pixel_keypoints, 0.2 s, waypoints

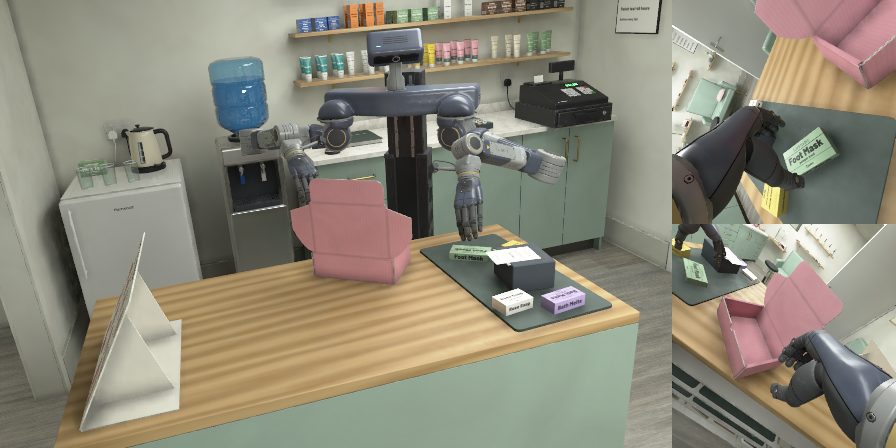R -66 -70 1668, 16 97 16, 37 9 -92, 35, tips 15 22 124, 21 72 125, 4 72 126, -12 72 122, -27 74 109. L 371 15 1567, 25 93 29, 37 -36 86, 85, tips 15 3 125, 21 -98 126, 4 -98 125, -13 -96 122, -28 -96 106. Base. Camera 1555, -8 -93 -35

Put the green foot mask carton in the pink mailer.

R470405500t500500500i500500501l500501499 L623460506633510503628530508t500495501i500503500m500502500r500503500l500502501 B500500500
